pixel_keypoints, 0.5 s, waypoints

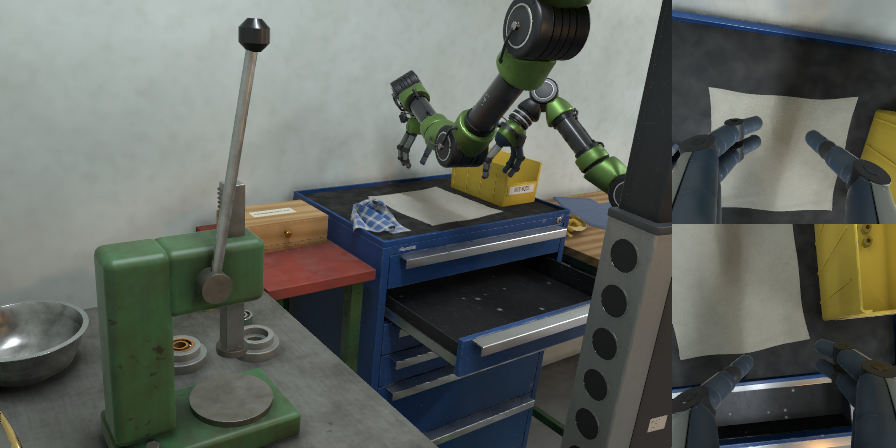R 447 -145 1728, -17 82 55, 86 -15 49, 67, tips 0 -43 145, 12 42 146, -12 42 146. L 238 -190 1879, -9 91 40, 83 -15 53, 47, tips 0 32 145, 12 -32 146, -12 -32 147. Base. Camera 1489, 6 -94 -33

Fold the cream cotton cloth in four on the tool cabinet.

R656376504638438499654435494t500512499i500490500m500490500 L580360510585416509566419506t500502500i500499500m500499500 B500500500
